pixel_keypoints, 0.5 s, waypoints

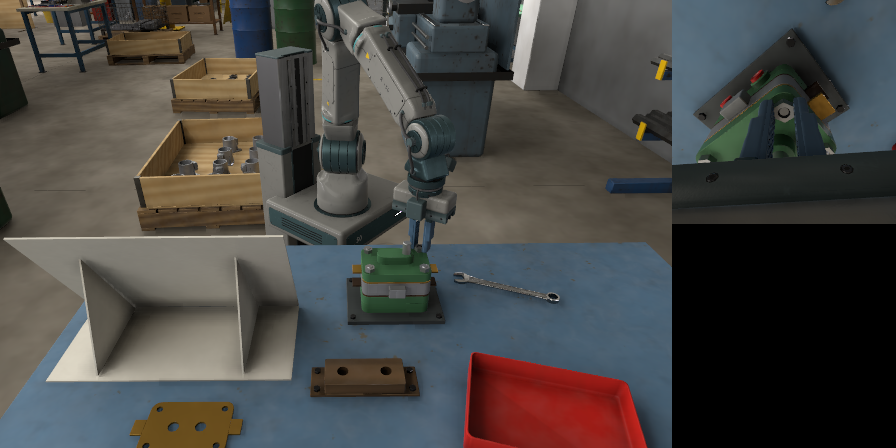R 169 39 941, 1 86 51, 83 28 -48, 16. Base. Camera 635, -1 -86 -51

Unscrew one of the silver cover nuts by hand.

R587448500570523504594534496 B500500500
